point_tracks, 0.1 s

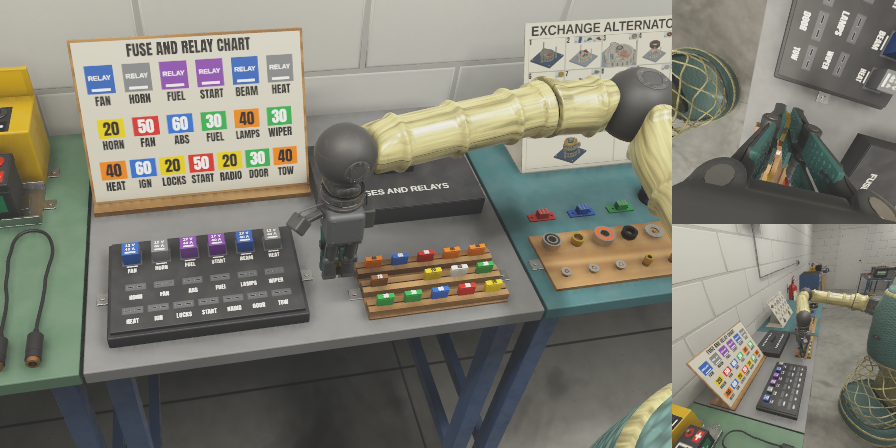R 1 65 1120, -5 70 72, -20 -71 68, 8. Base. Camera 1747, 6 -70 -71
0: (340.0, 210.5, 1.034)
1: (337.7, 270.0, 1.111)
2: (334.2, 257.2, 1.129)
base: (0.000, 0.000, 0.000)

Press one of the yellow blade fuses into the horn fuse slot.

0: (298.1, 215.7, 1.023)
1: (297.5, 273.8, 1.102)
2: (295.5, 264.3, 1.116)
